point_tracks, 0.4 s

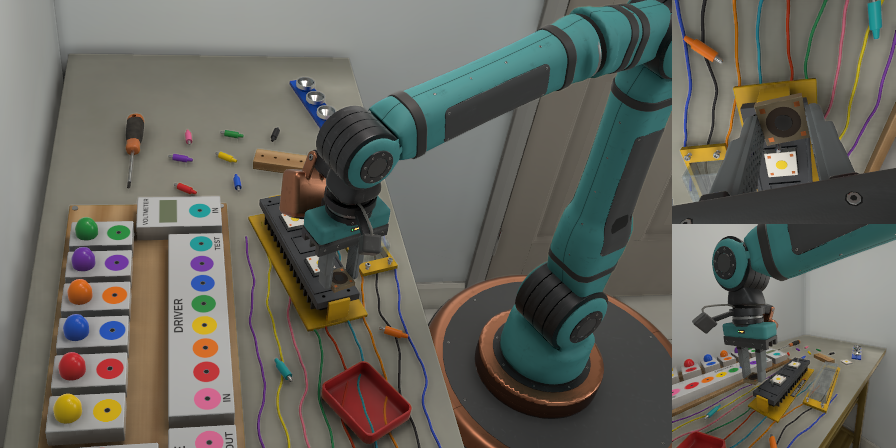R 4 71 1233, -10 75 66, -86 27 -44, 34. Camera 971, 10 -75 -65
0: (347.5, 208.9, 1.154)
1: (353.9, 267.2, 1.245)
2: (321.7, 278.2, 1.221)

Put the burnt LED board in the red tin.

0: (375.2, 267.6, 1.082)
1: (368.9, 328.7, 1.165)
2: (357.3, 334.5, 1.155)
